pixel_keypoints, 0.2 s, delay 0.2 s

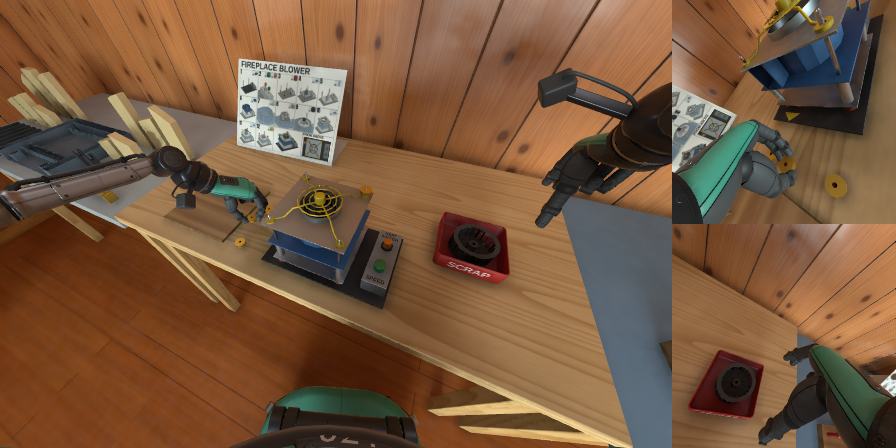R 350 -41 367, 1 66 75, 63 -59 51, 96, tips 15 -12 123, 23 106 124, 6 106 126, -10 40 66, -22 39 60. L -226 -19 602, 1 64 76, -90 34 -27, 18, tips 15 -30 124, 24 -62 125, 6 -64 125, -10 -41 57, -21 -40 52. Base. Head 4 41. Camera 481, -1 -66 -75

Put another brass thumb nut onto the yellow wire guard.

R779354500t500500500i500500500m500501500r500500500l500500500 L390403408403467426414463420t501487497i499505498m500506498r500499499l500500499 B500500500
